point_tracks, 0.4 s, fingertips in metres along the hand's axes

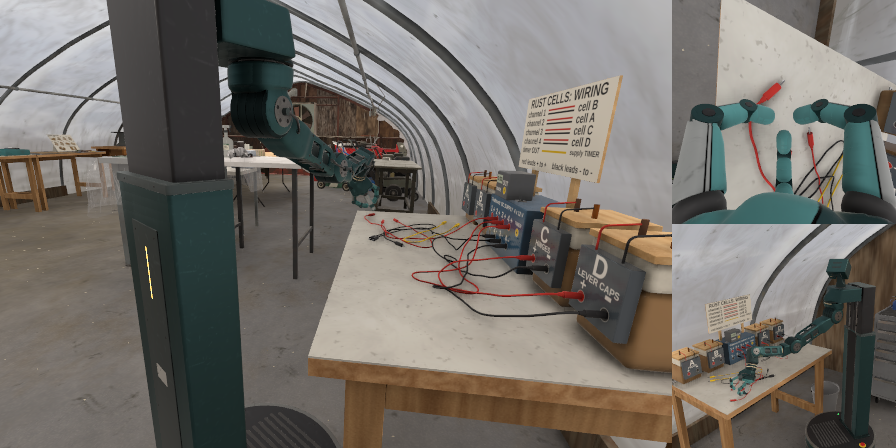R 150 -74 1405, 46 69 55, 85 -16 -51, 25, tips 0 -21 136, 18 10 137, -18 11 136. Base. Camera 327, 2 -97 -25
0: (358.7, 183.6, 1.339)
1: (366.1, 206.3, 1.417)
2: (375.8, 204.3, 1.394)
3 thumb: (0.000, -0.021, 0.136)
4 index: (0.018, 0.010, 0.137)
5 middle: (-0.018, 0.011, 0.136)
base: (0.000, 0.000, 0.000)

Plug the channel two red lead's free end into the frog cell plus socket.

0: (359.2, 173.3, 1.329)
1: (366.6, 196.7, 1.407)
2: (376.3, 194.5, 1.384)
3 thumb: (0.000, -0.020, 0.136)
4 index: (0.019, 0.011, 0.137)
5 middle: (-0.019, 0.011, 0.136)
